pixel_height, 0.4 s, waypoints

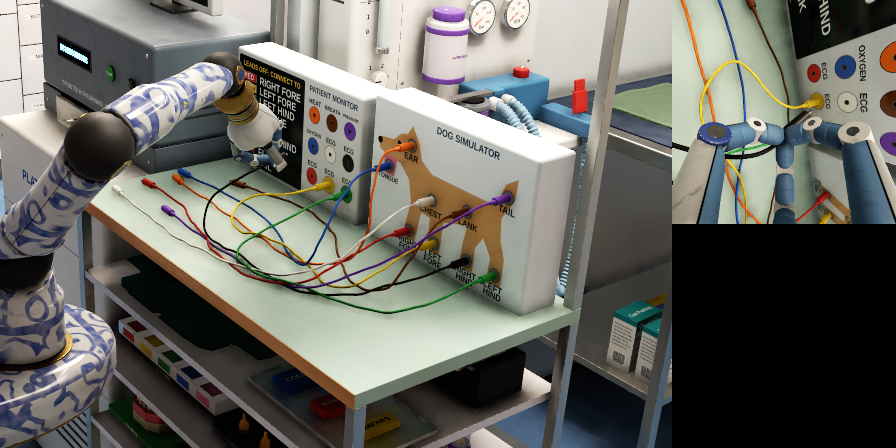R -79 712 1896, 32 78 54, 94 -34 -7, 3, tips 0 -9 134, 8 4 132, -9 6 134. Base. Camera 842, 2 40 92, 100 -5 0

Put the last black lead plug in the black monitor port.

R307167120504535500497t500502498i500500500m502498498 B500500500
